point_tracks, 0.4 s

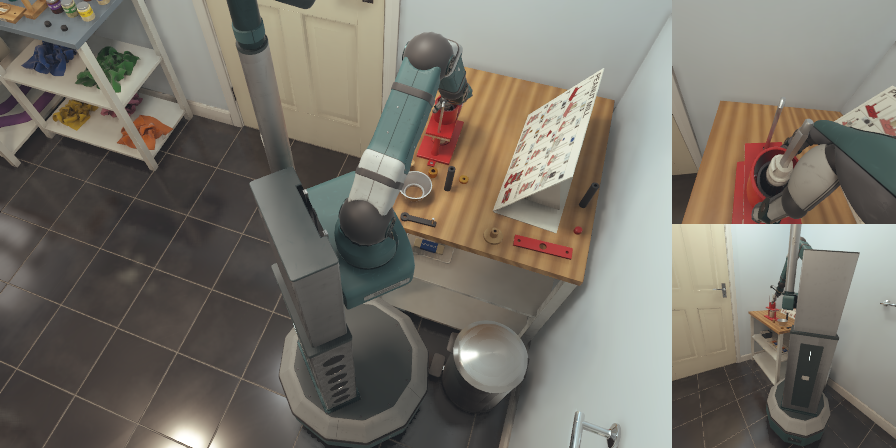R 345 -367 1585, -23 29 93, 84 -43 34, 73, tips 17 1 125, 23 90 126, 6 89 125. Base. Camera 2125, -6 -51 -86
0: (465.3, 82.7, 1.474)
1: (435.4, 109.1, 1.569)
2: (458.5, 98.5, 1.601)
3: (0.017, 0.001, 0.125)
4: (0.023, 0.090, 0.126)
5: (0.006, 0.089, 0.125)
base: (0.000, 0.000, 0.000)

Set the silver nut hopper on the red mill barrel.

0: (464.8, 82.4, 1.473)
1: (433.3, 109.7, 1.566)
2: (459.4, 97.6, 1.603)
3: (0.016, -0.004, 0.125)
4: (0.023, 0.097, 0.125)
5: (0.006, 0.097, 0.125)
